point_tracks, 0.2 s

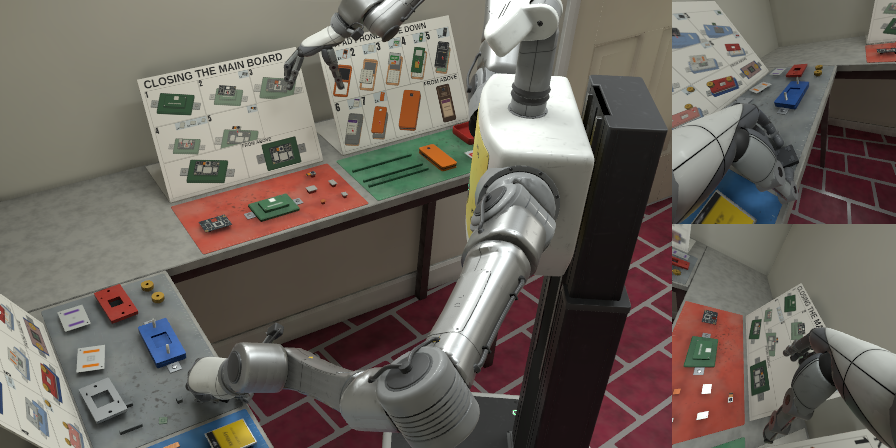R -50 -336 1946, -1 82 58, -100 -6 7, 104, tips 9 -10 133, 25 112 135, 7 113 135, -11 113 131. L -200 301 1451, 11 55 83, 95 19 -25, 22, tips 15 -24 122, 17 -77 123, 7 -47 81, -11 -43 71. Base. Camera 1096, 1 -81 -58
0: (314.1, 36.4, 1.876)
1: (339.9, 84.9, 1.942)
2: (288.9, 82.4, 1.950)
3: (0.009, -0.010, 0.133)
4: (0.025, 0.112, 0.135)
5: (0.007, 0.113, 0.135)
6: (-0.011, 0.113, 0.131)
10: (207.8, 363.3, 1.352)
11: (234.3, 393.2, 1.446)
12: (213.0, 387.7, 1.456)
13: (0.015, -0.024, 0.122)
14: (0.017, -0.077, 0.123)
15: (0.007, -0.047, 0.081)
16: (-0.011, -0.043, 0.071)
base: (0.000, 0.000, 0.000)

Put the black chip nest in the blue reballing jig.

0: (314.0, 36.4, 1.876)
1: (339.9, 84.9, 1.942)
2: (288.9, 82.4, 1.950)
10: (207.5, 362.6, 1.350)
11: (233.9, 392.6, 1.444)
12: (212.6, 387.1, 1.455)
13: (0.015, -0.025, 0.122)
14: (0.017, -0.076, 0.124)
15: (0.007, -0.046, 0.080)
